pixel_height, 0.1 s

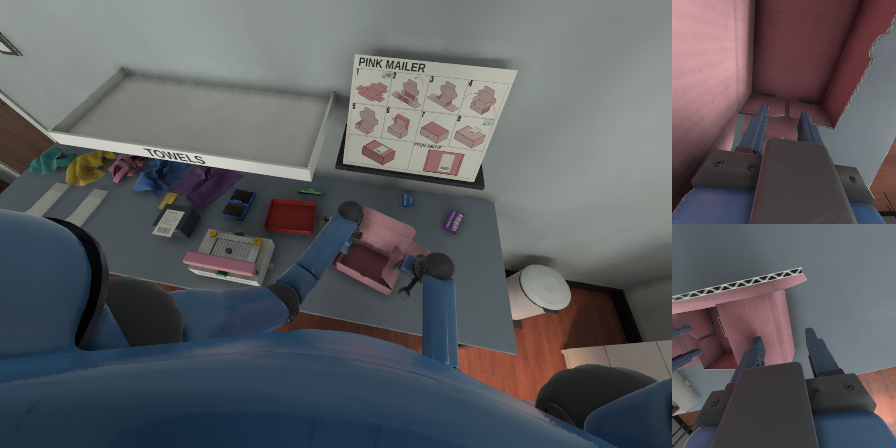R 235 803 281, -8 96 28, 86 21 -47, 59. L 43 836 396, 0 100 2, -48 1 -88, 44. Base. Head 10 60. Camera 917, 0 86 50, 100 0 0

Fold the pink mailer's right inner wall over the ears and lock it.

R397269090497499504501 L346245070498500500501 B500500500 E500500
